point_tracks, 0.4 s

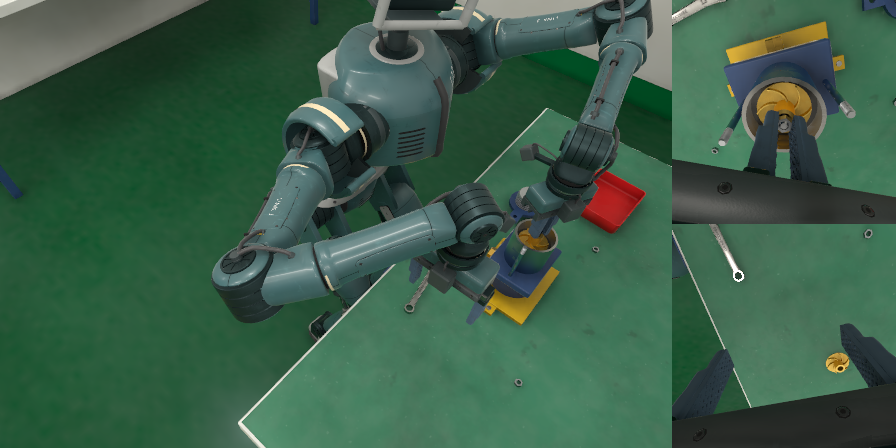R 172 114 770, 0 61 79, 74 53 -41, 100. L 385 10 907, -1 61 79, 94 -27 22, 12. Base. Camera 912, 0 -61 -79
0: (457.7, 251.8, 0.675)
1: (412.2, 272.5, 0.795)
2: (474.7, 317.0, 0.746)
10: (563.5, 185.3, 0.812)
11: (546.2, 225.8, 0.910)
12: (531.9, 230.5, 0.903)
base: (0.000, 0.000, 0.000)

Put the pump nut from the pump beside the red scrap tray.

0: (457.8, 251.5, 0.675)
1: (412.3, 272.3, 0.795)
2: (474.8, 316.8, 0.745)
10: (563.6, 185.4, 0.812)
11: (539.2, 223.8, 0.913)
12: (538.8, 232.0, 0.901)
